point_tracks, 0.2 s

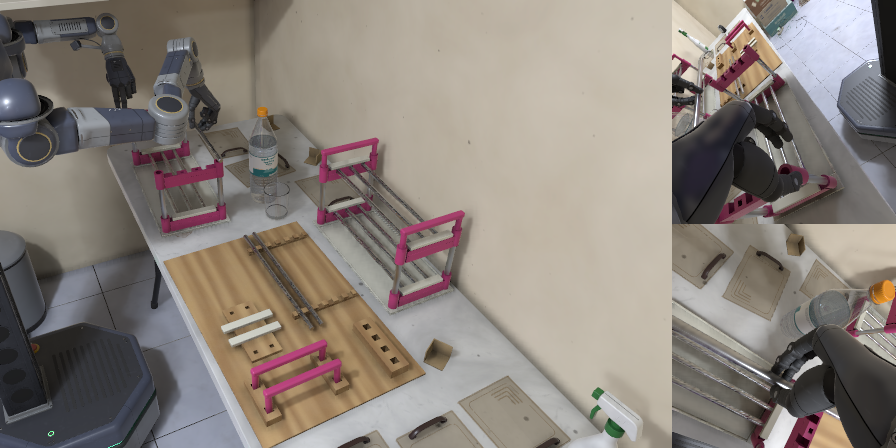R -408 -291 1759, -40 82 41, 80 9 60, 9, tips 15 33 124, 24 57 126, 6 58 125, -10 43 55, -22 42 51. L -685 -380 1890, -6 79 61, -45 -57 69, 38, tips 15 -20 125, 24 -73 126, 6 -73 125, -10 -40 66, -22 -39 60. Base. Camera 1868, 6 -79 -61
0: (209.2, 87.1, 1.710)
1: (191.8, 123.3, 1.751)
2: (201.0, 125.2, 1.768)
3: (0.015, 0.033, 0.124)
4: (0.024, 0.057, 0.126)
5: (0.006, 0.058, 0.125)
6: (-0.010, 0.043, 0.055)
7: (-0.022, 0.042, 0.051)
10: (112.3, 66.9, 1.817)
11: (116.9, 99.1, 1.910)
12: (120.4, 106.9, 1.870)
13: (0.015, -0.020, 0.125)
14: (0.024, -0.073, 0.126)
15: (0.006, -0.073, 0.125)
16: (-0.010, -0.040, 0.066)
17: (-0.022, -0.039, 0.060)
base: (0.000, 0.000, 0.000)

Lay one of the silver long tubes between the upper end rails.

0: (200.7, 86.5, 1.750)
1: (184.9, 122.2, 1.792)
2: (191.2, 123.6, 1.804)
3: (0.015, 0.042, 0.121)
4: (0.022, 0.053, 0.124)
5: (0.006, 0.054, 0.124)
7: (-0.021, 0.041, 0.051)
10: (112.3, 66.8, 1.817)
11: (116.9, 98.9, 1.910)
12: (120.4, 106.7, 1.870)
17: (-0.021, -0.039, 0.060)
